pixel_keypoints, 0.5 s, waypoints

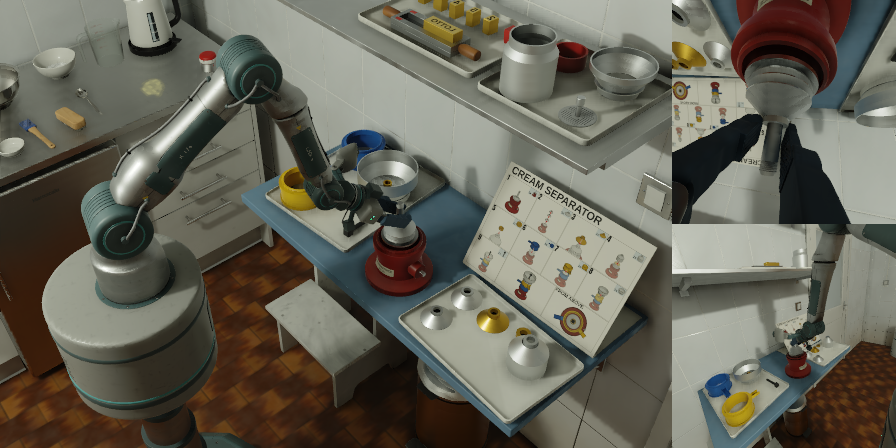R 159 -33 1897, 76 19 63, -35 -69 63, 28. Base. Camera 1449, -4 -74 -67

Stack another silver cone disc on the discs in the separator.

R527465501567494498557467504 B500500500
